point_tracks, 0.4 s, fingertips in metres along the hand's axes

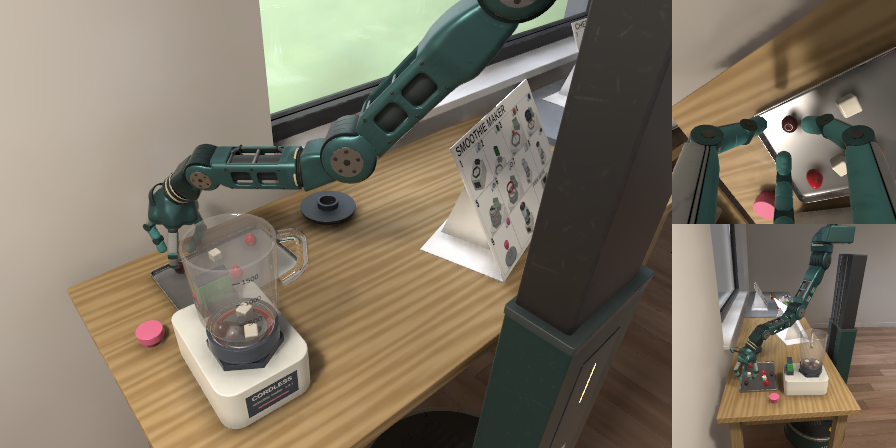R -330 57 1087, -16 78 61, 93 33 -18, 45, tips 0 -30 153, 27 15 152, -27 15 153. Base. Camera 742, -2 -81 -59
0: (172.8, 203.9, 1.014)
1: (160.9, 245.4, 1.092)
2: (188.3, 255.9, 1.081)
3 thumb: (0.000, -0.030, 0.153)
4 index: (0.027, 0.015, 0.152)
5 middle: (-0.027, 0.015, 0.153)
base: (0.000, 0.000, 0.000)

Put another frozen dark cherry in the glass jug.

0: (173.1, 204.5, 1.012)
1: (161.2, 245.9, 1.091)
2: (188.7, 256.5, 1.080)
3 thumb: (0.000, -0.030, 0.152)
4 index: (0.026, 0.016, 0.152)
5 middle: (-0.027, 0.016, 0.152)
